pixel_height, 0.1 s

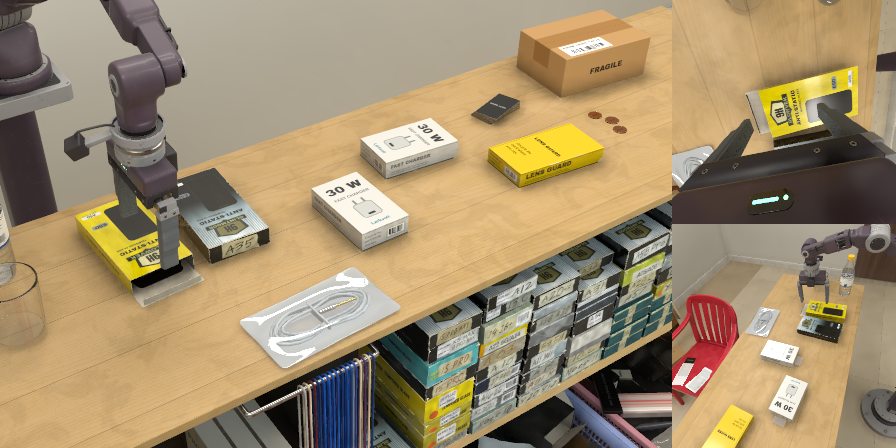R -269 795 1036, -7 99 10, -59 -13 80, 110. Camera 867, -1 60 80, 100 1 0

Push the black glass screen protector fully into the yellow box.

R150227088488500491500
